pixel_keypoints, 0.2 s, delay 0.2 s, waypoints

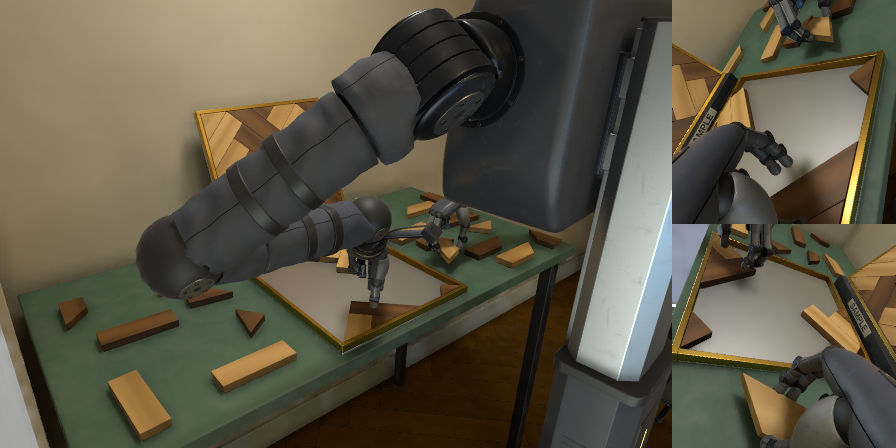R 260 52 1139, 3 97 23, -98 7 -20, 39, tips 15 19 124, 24 73 125, 7 74 125, -10 40 59, -21 40 53. L 74 131 931, -1 92 39, -11 39 -91, 50, tips 15 -14 125, 23 -79 126, 6 -80 126, -10 -42 60, -21 -40 55. Base. Camera 1339, 1 -92 -39

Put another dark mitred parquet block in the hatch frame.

R604449490612524489594527491t501514497i499491498m500493498r500501499l500501499 L515500500513603497514573503t500500500i500501500m500500500r500501504l501500502 B499500500
